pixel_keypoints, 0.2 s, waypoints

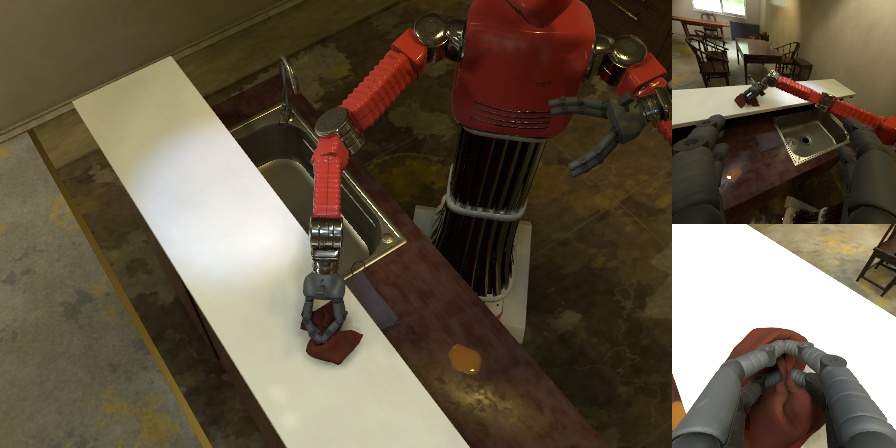R -30 248 1592, -4 97 22, -100 -5 7, 0, tips 19 -4 146, 18 5 147, -18 12 145, -18 -9 143. L 468 -177 1442, -90 29 31, -14 -90 41, 126, tips 18 74 147, 18 -74 147, -18 -74 147, -18 74 147. Camera 2606, -3 -53 -85

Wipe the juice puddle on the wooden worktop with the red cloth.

R499598497501674497493673497t500530480i500458467m500464476r500534477 L787341500
